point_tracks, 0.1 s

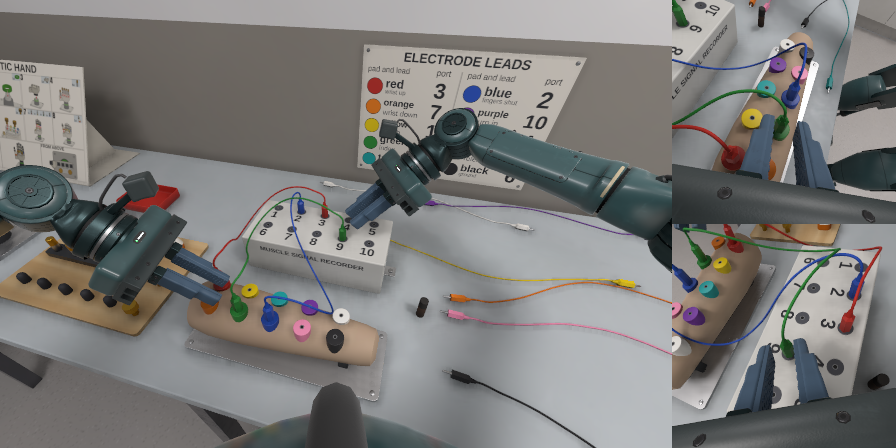R 35 -14 531, -74 60 29, -25 -65 71, 20. L -163 85 405, 76 53 38, -9 66 -75, 20. Base. Head 0 42. Camera 482, 0 -74 -67
0: (410.9, 170.5, 0.496)
1: (358.4, 222.4, 0.516)
2: (351.7, 208.0, 0.545)
10: (121.4, 240.6, 0.359)
11: (207.4, 298.6, 0.390)
12: (218.9, 274.5, 0.419)
base: (0.000, 0.000, 0.000)
head: (0.001, 0.734)

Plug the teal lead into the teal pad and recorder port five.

0: (417.9, 150.6, 0.473)
1: (366.1, 209.3, 0.494)
2: (357.1, 192.4, 0.528)
10: (111.9, 226.8, 0.338)
11: (200.7, 293.1, 0.370)
12: (215.0, 263.7, 0.406)
